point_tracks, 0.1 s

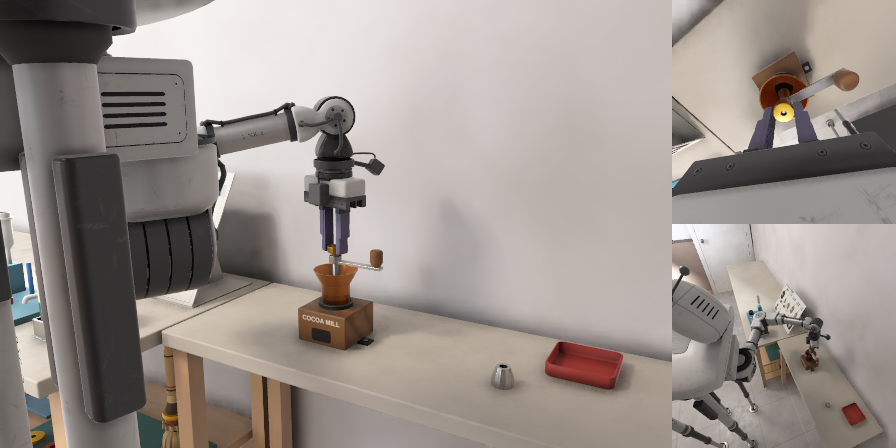R -2 37 1024, 1 98 22, 66 16 -73, 26. Base. Camera 425, -1 -98 -21
0: (333.0, 176.4, 0.998)
1: (325.2, 241.8, 1.041)
2: (342.6, 246.6, 1.007)
base: (0.000, 0.000, 0.000)

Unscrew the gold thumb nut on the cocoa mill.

0: (333.1, 176.4, 0.999)
1: (328.5, 243.7, 1.028)
2: (339.0, 244.7, 1.021)
